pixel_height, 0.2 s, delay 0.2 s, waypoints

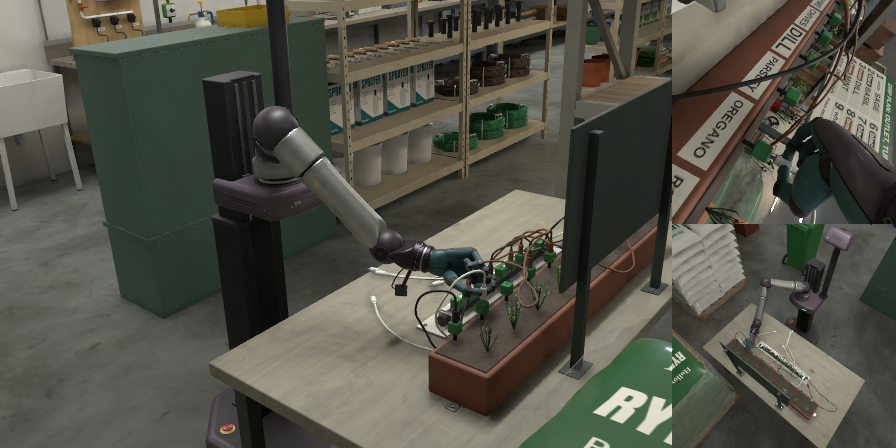R 269 687 1267, 47 20 -86, 87 4 48, 1, tips 17 36 106, 18 57 107, 7 45 62, -11 44 56, -22 42 50. Base. Camera 845, -2 38 93, 100 6 0

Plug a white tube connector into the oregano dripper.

R485293155501501501499t503514492i503487491m500500500r501499501l500500500 B500499500
